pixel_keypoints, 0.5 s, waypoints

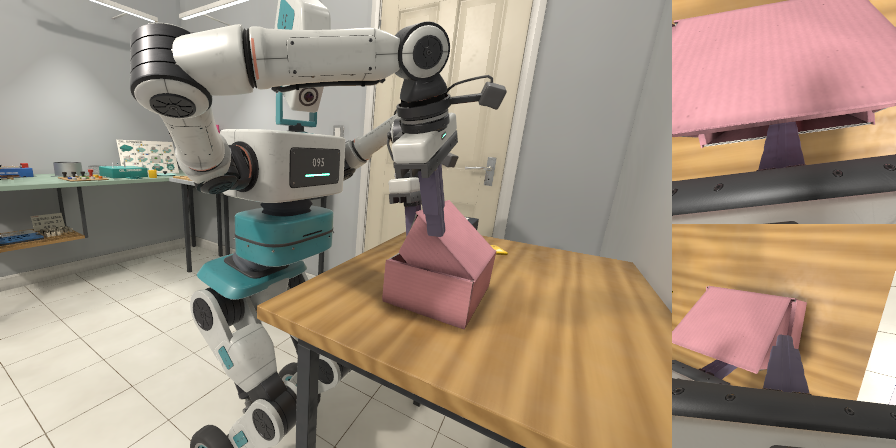R 164 5 514, 24 84 48, -55 52 -65, 0. L 173 66 684, 9 99 13, -57 16 -80, 0. Base. Camera 1090, 5 -97 -24

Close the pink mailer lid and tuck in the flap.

R610409583614490599610500604 L575462500576545500580542500
